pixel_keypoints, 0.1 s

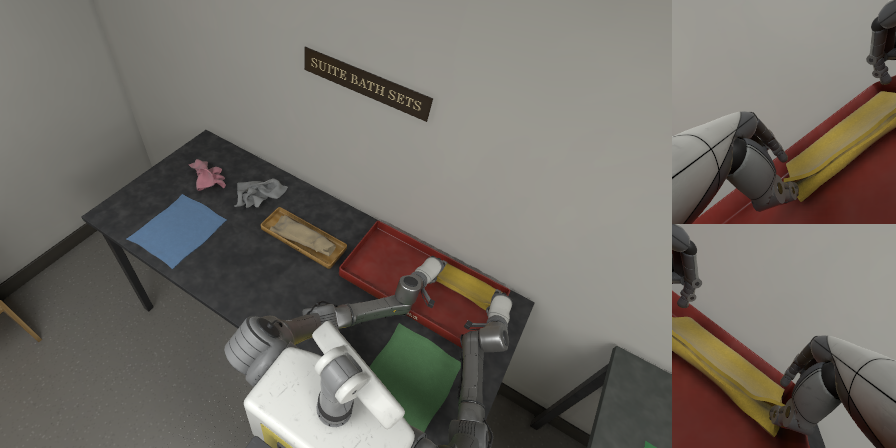R 574 286 1604, 21 12 97, 39 -92 3, 18, tips 15 27 134, 16 75 135, 7 47 80, -11 43 71. L 390 183 1675, 34 20 92, -57 82 4, 18, tips 15 -27 134, 16 -75 135, 7 -46 79, -11 -43 71. Base. Camera 1433, 6 -64 -77

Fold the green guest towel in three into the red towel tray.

R660619497653620497656611497t500501500i500500500m500500500r500500500 L596566497598575498602566498t500499500i500501500m500500500r500500500 B500500500
